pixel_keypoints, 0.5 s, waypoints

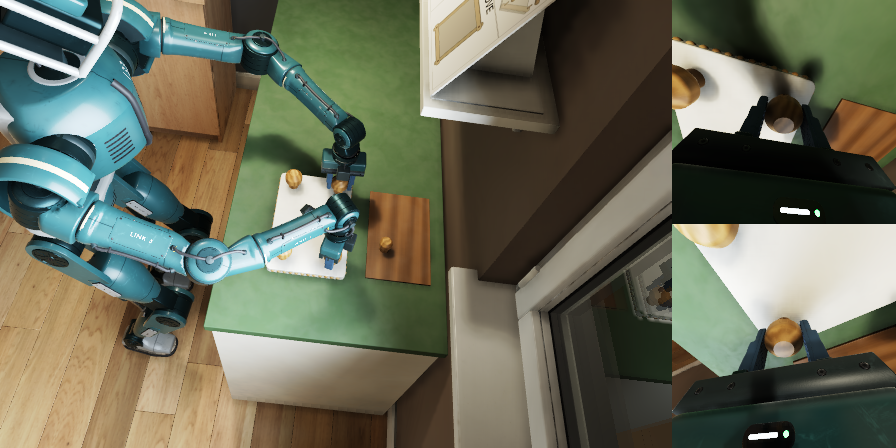R -8 80 1264, -10 52 85, 32 -79 52, 44. L 9 -107 1379, -11 52 85, 99 8 8, 44. Base. Camera 1165, 11 -51 -85

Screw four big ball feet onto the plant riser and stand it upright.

R501510500484548511507545491 L508398500506452489498428511 B500500500
